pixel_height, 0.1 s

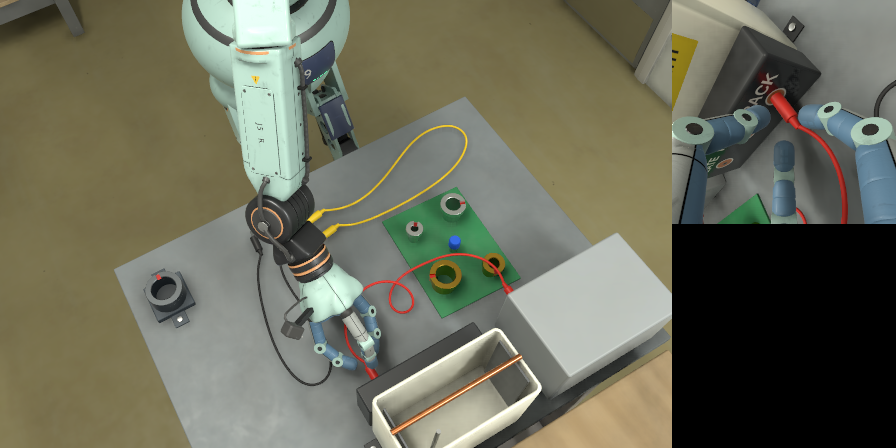R -6 961 311, 43 68 -60, -40 74 54, 27, tips 0 -21 147, 19 11 147, -19 11 147. Base. Camera 1028, -4 87 48, 100 5 0

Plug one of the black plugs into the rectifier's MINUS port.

R357342089504507500499i500499500m501499500 B500500500
